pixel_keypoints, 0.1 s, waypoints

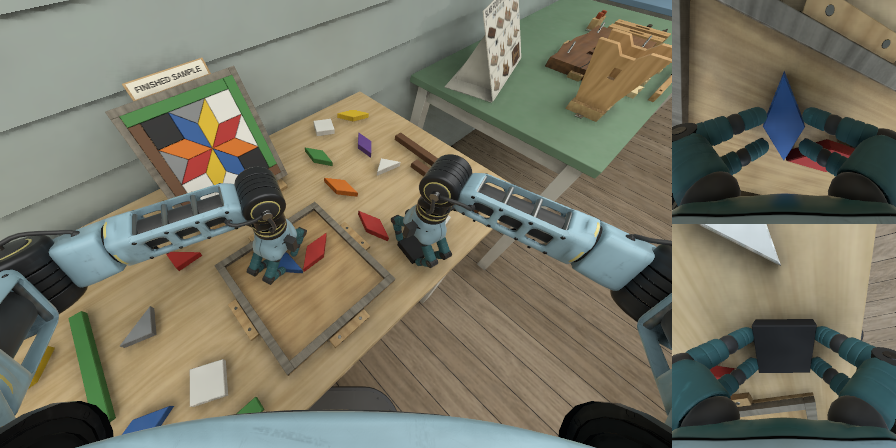R 181 55 642, 0 57 82, 49 72 -50, 55, tips 19 -35 118, 19 36 119, -19 36 118, -19 -35 118. L -119 82 612, 0 57 82, 46 -73 51, 30, tips 19 24 109, 19 -23 109, -19 -23 109, -19 23 109. Base. Head 0 55. Camera 566, 0 -57 -82

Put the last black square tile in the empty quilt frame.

R592485491570518486585547499t500508499i500487498m500488498r500511498 L426503475445534483430565476t500503501i500496502m500497501r500503501 B500500500 E501500
